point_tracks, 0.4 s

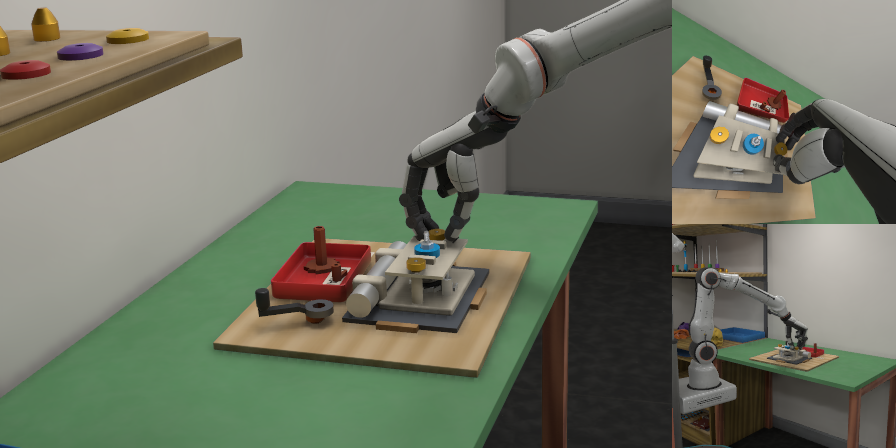R 167 8 1582, 6 94 34, -77 -17 61, 23, tips 22 56 175, 35 102 178, 9 99 178, -14 60 79, -32 59 72. Base. Camera 659, -6 -94 -34
0: (442.6, 152.4, 1.542)
1: (456.7, 230.6, 1.569)
2: (432.9, 225.7, 1.596)
3: (0.022, 0.056, 0.175)
4: (0.035, 0.102, 0.178)
5: (0.009, 0.099, 0.178)
6: (-0.014, 0.060, 0.079)
7: (-0.032, 0.059, 0.072)
base: (0.000, 0.000, 0.000)

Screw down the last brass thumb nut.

0: (436.0, 150.9, 1.548)
1: (447.5, 227.3, 1.583)
2: (428.3, 225.7, 1.594)
3: (0.022, 0.055, 0.176)
4: (0.035, 0.099, 0.178)
5: (0.009, 0.093, 0.178)
6: (-0.014, 0.060, 0.080)
7: (-0.031, 0.059, 0.073)
